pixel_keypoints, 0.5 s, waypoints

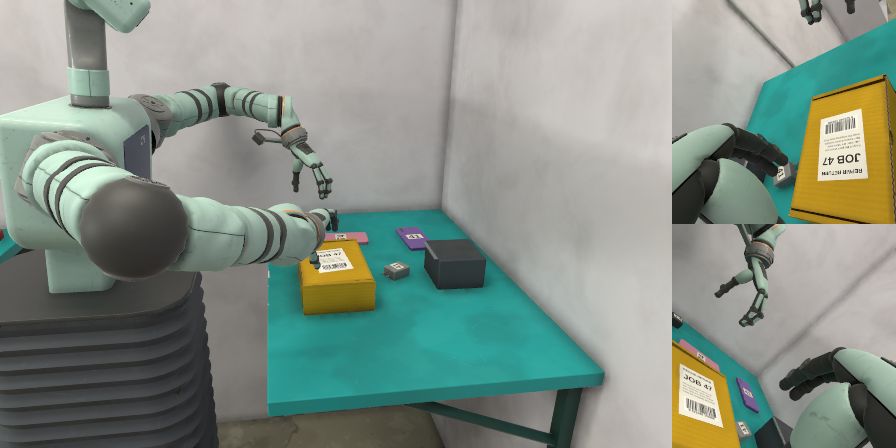R -23 38 901, 19 58 79, 28 -81 52, 70, tips 13 -2 104, 18 80 106, 4 81 105. L -63 -78 1161, 0 93 36, -80 -22 56, 70, tips 13 2 104, 18 -81 105, 3 -81 105. Base. Camera 541, 0 -93 -36

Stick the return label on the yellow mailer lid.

R470470499478562497494497500t500500501i500500500m500500500 L471375500458445498485454502t500500500i500500500m500500500 B500500500
